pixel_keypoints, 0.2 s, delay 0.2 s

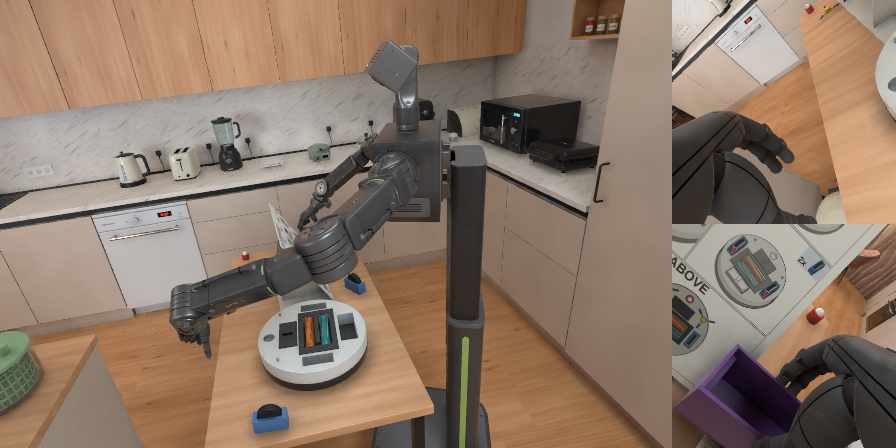R -119 31 1757, 11 91 40, -96 21 -20, 42, tips 13 12 105, 20 66 105, 5 66 105, -9 36 47, -18 35 43. L -304 284 902, 10 91 41, 51 30 -80, 45, tips 12 -10 105, 20 -68 106, 5 -68 105, -9 -34 55, -18 -33 50. Base. Camera 1661, -11 -91 -41

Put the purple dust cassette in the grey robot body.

R470479503478514503468517505t504537489i498482496m499483494r500500500l500500500 L356618499373694496366669502t500500500i500500500m500500500r500500499l500500500 B500500500
